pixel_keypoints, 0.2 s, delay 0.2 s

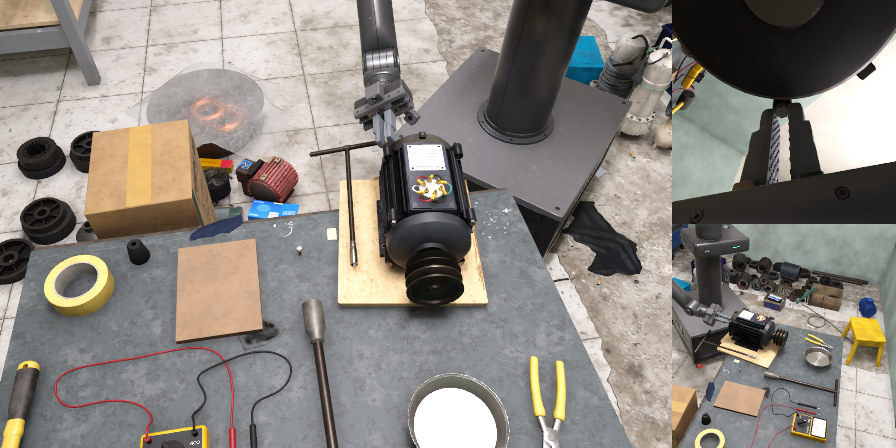R 92 -161 1036, -2 78 -63, 83 -33 -44, 10. Camera 871, -1 -62 -78

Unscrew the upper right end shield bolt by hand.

R547310500537375501560365500
